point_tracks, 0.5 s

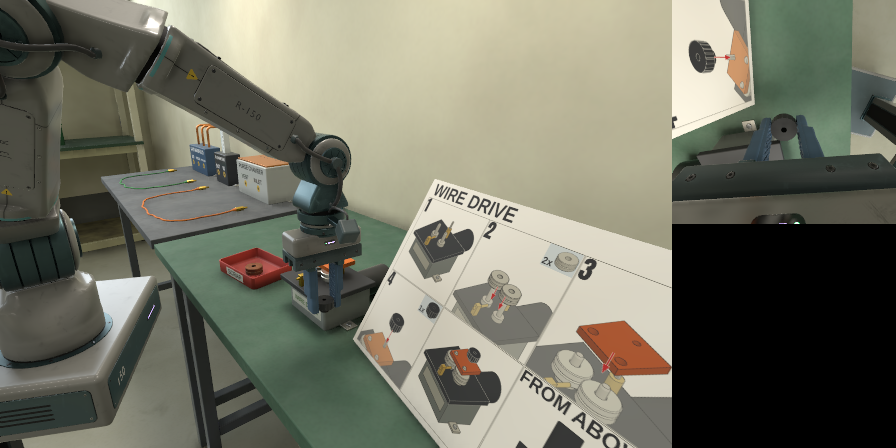R -18 121 630, 2 95 32, -87 18 -47, 29. Camera 1256, -2 -95 -32
0: (320.9, 228.1, 0.592)
1: (336.7, 296.3, 0.641)
2: (309.5, 304.5, 0.619)

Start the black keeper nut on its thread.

0: (327.2, 185.3, 0.624)
1: (333.1, 252.1, 0.680)
2: (325.4, 261.2, 0.645)
